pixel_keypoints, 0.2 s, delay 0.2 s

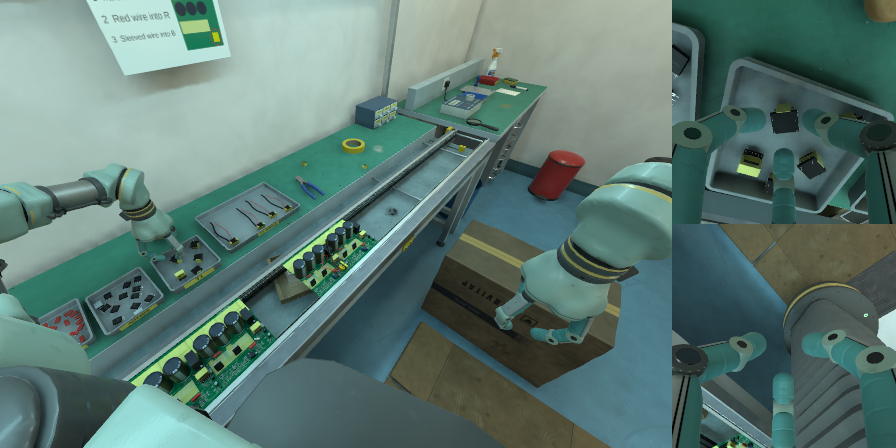R 305 158 416, 0 72 69, -33 66 -68, 33, tips 0 -25 146, 21 13 147, -22 12 147. L -475 82 730, 0 73 69, -14 -68 72, 33, tips 0 25 147, 22 -12 147, -21 -12 147. Base. Head 22 42. Camera 680, 0 -72 -69

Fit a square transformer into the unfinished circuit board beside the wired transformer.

R729579501681618504686667496t500500500i501501500m500501500 L318504522341537519335558521t500500500i500500500m500500500 B500500500 E500500
